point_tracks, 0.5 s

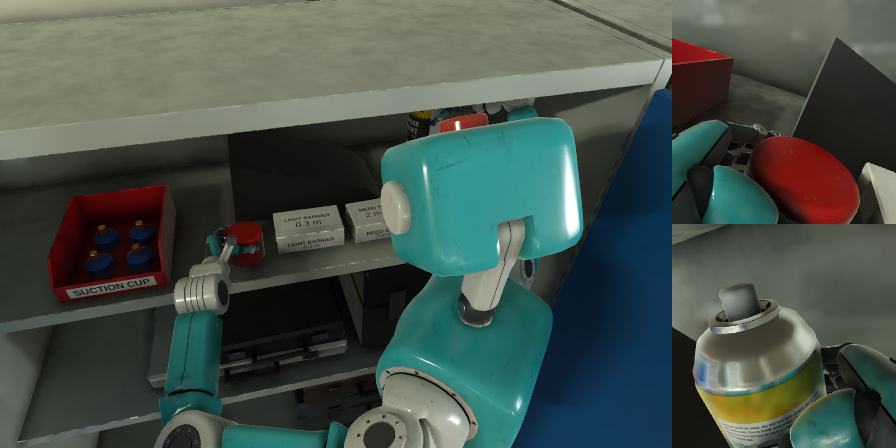R 173 -212 843, -84 54 5, -36 -63 68, 61, tips 10 -2 83, 13 70 81, 3 68 83, -8 68 81, -19 63 71. L -161 24 754, 59 -23 77, 77 45 -46, 60, tips 11 7 81, 13 -64 83, 3 -62 83, -8 -62 81, -18 -59 72. Camera 2080, -1 -76 -65
0: (478.7, 77.8, 0.837)
1: (436.0, 122.7, 0.815)
2: (414.8, 103.2, 0.871)
3: (0.010, -0.002, 0.083)
4: (0.013, 0.070, 0.081)
5: (0.003, 0.068, 0.083)
6: (-0.008, 0.068, 0.081)
7: (-0.019, 0.063, 0.071)
10: (181.3, 257.1, 0.662)
11: (257.6, 247.9, 0.736)
12: (226.3, 226.4, 0.773)
13: (0.011, 0.007, 0.081)
14: (0.013, -0.064, 0.083)
15: (0.003, -0.062, 0.083)
16: (-0.008, -0.062, 0.081)
17: (-0.018, -0.059, 0.072)

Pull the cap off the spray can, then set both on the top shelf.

0: (465.7, 84.8, 0.877)
1: (411.3, 118.0, 0.890)
2: (407.3, 102.6, 0.939)
3: (0.012, 0.039, 0.076)
4: (0.014, 0.056, 0.084)
5: (0.004, 0.049, 0.083)
6: (-0.008, 0.060, 0.082)
7: (-0.019, 0.062, 0.070)
10: (181.4, 257.2, 0.661)
11: (254.7, 245.8, 0.739)
12: (229.2, 228.3, 0.769)
13: (0.009, -0.029, 0.078)
14: (0.013, -0.045, 0.084)
15: (0.004, -0.044, 0.080)
16: (-0.008, -0.055, 0.081)
17: (-0.018, -0.057, 0.073)
